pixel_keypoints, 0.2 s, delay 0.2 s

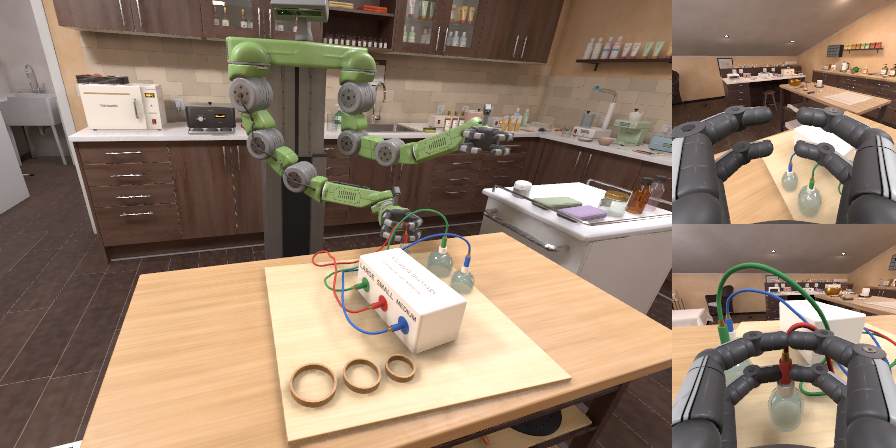R 188 26 886, 14 39 -91, -99 -1 -16, 0, tips 19 -3 129, 18 11 129, -18 11 130, -18 -9 130. L 383 -198 845, -23 37 -90, -97 -12 20, 20, tips 19 18 131, 18 -18 130, -18 -18 131, -18 18 131. Base. Camera 479, 5 -91 -41

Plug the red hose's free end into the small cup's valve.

R556491503t499520480i500469472m500464468r500534468 L643371500t500500500i500500500m500500500r500501500 B500500500
